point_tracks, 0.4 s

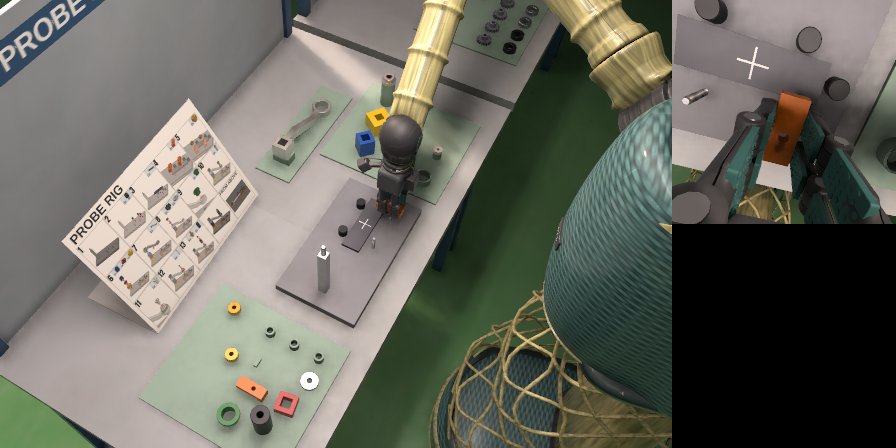R 129 -47 1480, 0 56 83, 49 -72 49, 24. Base. Camera 1281, 1 -56 -83
0: (395.1, 170.0, 1.381)
1: (386.7, 209.3, 1.470)
2: (395.0, 195.9, 1.491)
base: (0.000, 0.000, 0.000)

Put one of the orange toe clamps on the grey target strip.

0: (394.8, 171.7, 1.387)
1: (387.6, 208.6, 1.479)
2: (393.5, 199.4, 1.494)
